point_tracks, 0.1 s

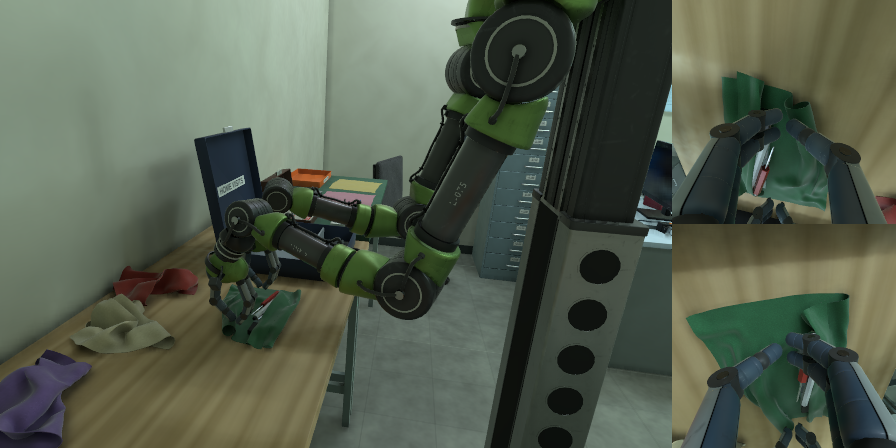R -190 150 1089, 9 96 25, 98 -4 -20, 4, tips 0 -11 145, 12 10 147, -12 10 147. L -220 201 926, 10 94 32, -98 4 19, 4, tips 0 11 146, 12 -10 147, -12 -11 146. Base. Camera 1356, 5 -95 -31
0: (255.5, 236.5, 1.058)
1: (257.5, 280.7, 1.091)
2: (266.1, 280.6, 1.086)
3: (0.000, -0.011, 0.145)
4: (0.012, 0.010, 0.147)
5: (-0.012, 0.010, 0.147)
10: (225.3, 264.4, 0.888)
11: (230.2, 313.9, 0.928)
12: (240.4, 313.9, 0.924)
13: (0.000, 0.011, 0.146)
14: (0.012, -0.010, 0.147)
15: (-0.012, -0.011, 0.146)
base: (0.000, 0.000, 0.000)

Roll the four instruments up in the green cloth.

0: (255.5, 237.7, 1.059)
1: (257.5, 281.9, 1.092)
2: (266.1, 281.8, 1.087)
10: (225.4, 265.8, 0.889)
11: (230.3, 315.2, 0.929)
12: (240.4, 315.2, 0.925)
15: (-0.012, -0.010, 0.147)
